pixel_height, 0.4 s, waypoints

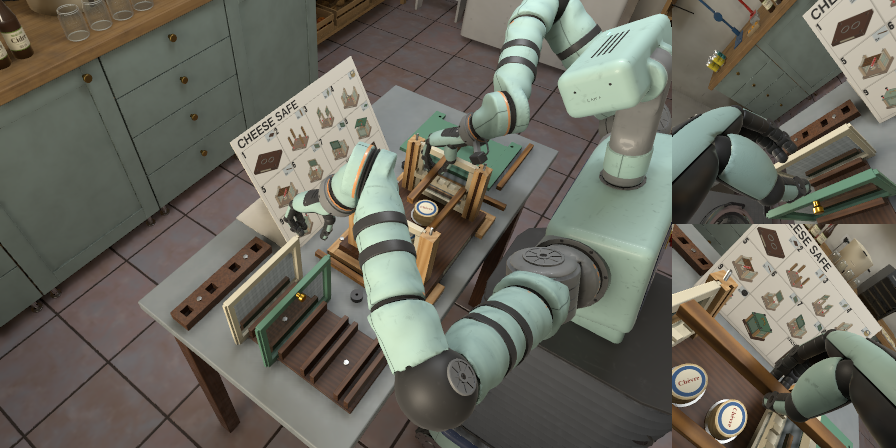R 207 697 753, 0 100 0, -80 0 60, 9, tips 13 29 104, 20 51 105, 6 51 105. L -43 640 537, 0 100 0, 93 0 -35, 26, tips 12 -20 105, 20 -59 106, 6 -58 105. Base. Camera 917, 0 76 65, 100 0 0

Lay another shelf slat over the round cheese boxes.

R438178211499500500491t502514495i498493498m499493497 L312229278500500500501t500501500i500500500m500500500 B500500500
